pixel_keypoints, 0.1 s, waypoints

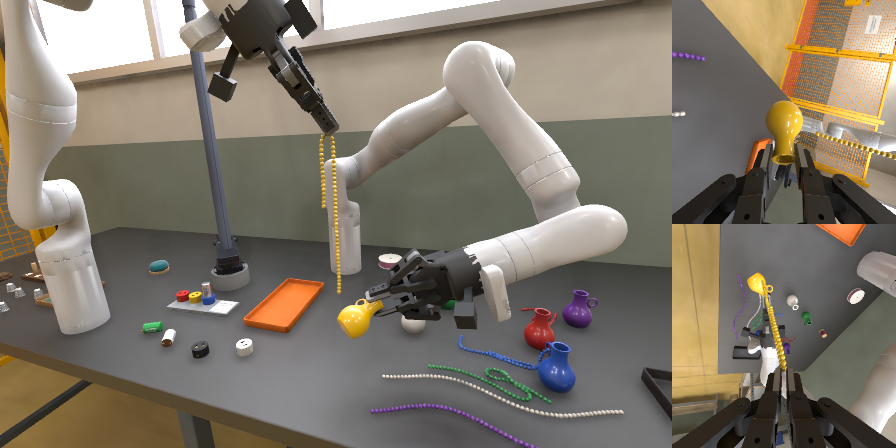R -18 -142 412, 57 71 42, -5 -48 88, 4. L 77 120 503, -93 35 13, -37 -83 -42, 24. Camera 397, -5 -96 -28

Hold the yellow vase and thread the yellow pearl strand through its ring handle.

R425204504486338505485335496 L613592458535622461539636443
